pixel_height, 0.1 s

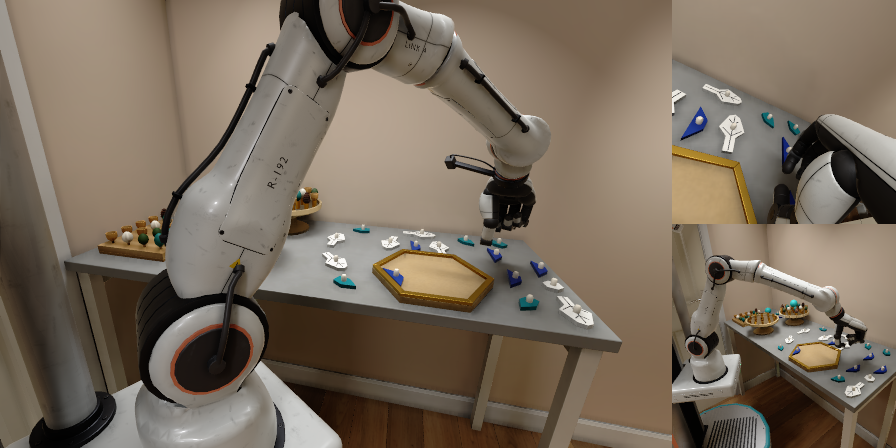R 383 278 721, 0 100 3, 52 -3 85, 7, tips 24 46 155, 25 87 157, 9 61 105, -14 57 94, -30 55 84. Base. Camera 361, 1 32 95, 100 -3 0

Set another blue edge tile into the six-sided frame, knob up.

R486240086500500500501t500499500i500500500m500500500r500500500l500500499
